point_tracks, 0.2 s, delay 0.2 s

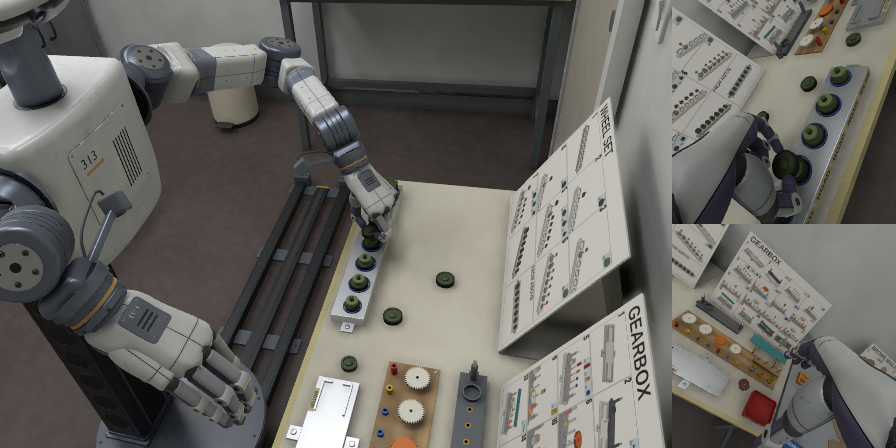R -149 170 636, 9 74 67, 96 11 -26, 96, tips 15 -12 123, 21 106 124, 4 106 125, -13 107 122, -28 104 102. L 72 19 1195, 9 74 67, -63 -48 61, 19, tips 17 -23 107, 18 -69 108, 6 -45 63, -10 -42 56, -22 -41 51. Base. Camera 872, -9 -74 -67
0: (163.4, 310.3, 0.556)
1: (147.7, 372.6, 0.651)
2: (245.3, 392.1, 0.621)
3: (0.015, -0.012, 0.123)
4: (0.021, 0.106, 0.124)
5: (0.004, 0.106, 0.125)
6: (-0.013, 0.107, 0.122)
7: (-0.028, 0.104, 0.102)
10: (367.5, 185.8, 1.115)
11: (364.3, 227.7, 1.207)
12: (377.2, 237.1, 1.183)
13: (0.017, -0.023, 0.107)
14: (0.018, -0.069, 0.108)
15: (0.006, -0.045, 0.063)
16: (-0.010, -0.042, 0.056)
17: (-0.022, -0.041, 0.051)
base: (0.000, 0.000, 0.000)

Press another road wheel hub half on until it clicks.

0: (163.3, 310.4, 0.556)
1: (147.6, 372.6, 0.651)
2: (245.2, 392.1, 0.621)
10: (368.2, 188.9, 1.121)
11: (367.4, 232.2, 1.208)
12: (375.2, 237.9, 1.194)
13: (0.018, -0.031, 0.104)
14: (0.019, -0.059, 0.104)
15: (0.007, -0.044, 0.063)
16: (-0.011, -0.042, 0.057)
17: (-0.021, -0.041, 0.052)
